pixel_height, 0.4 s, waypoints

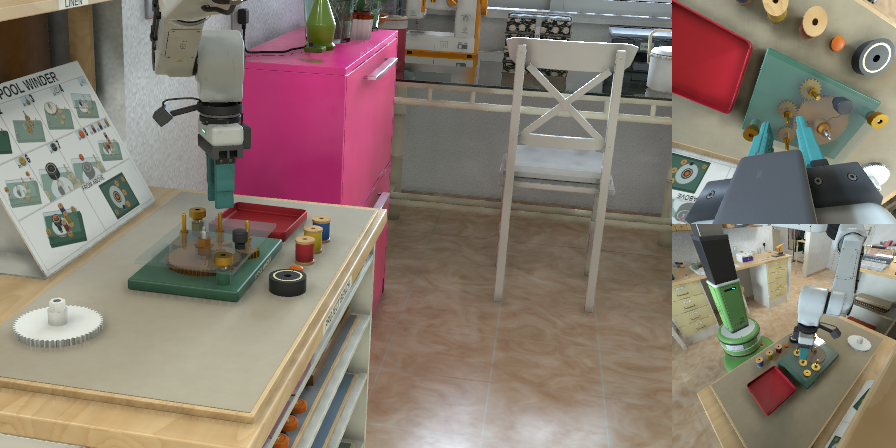R -168 441 1441, 0 100 -1, 37 -1 -93, 35. Base. Camera 554, 1 32 95, 100 -3 0

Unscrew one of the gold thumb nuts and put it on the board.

R200190108501593500500 B500500500
